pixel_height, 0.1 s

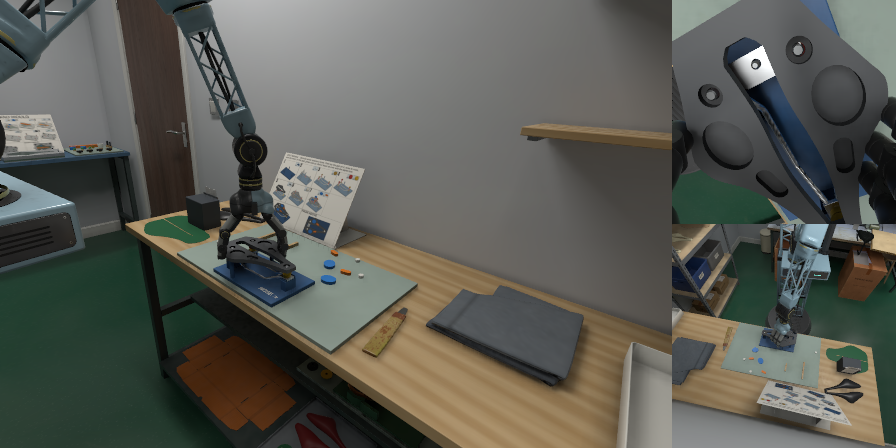R -213 419 876, 0 100 -1, 94 1 34, 136, tips 0 -85 176, 30 81 179, 0 75 178, -30 75 178. Base. Camera 514, 1 36 93, 100 -4 0

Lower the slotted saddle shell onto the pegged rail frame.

R253248093500500500485t500524504i500489502m500488502r500487502 B500500500
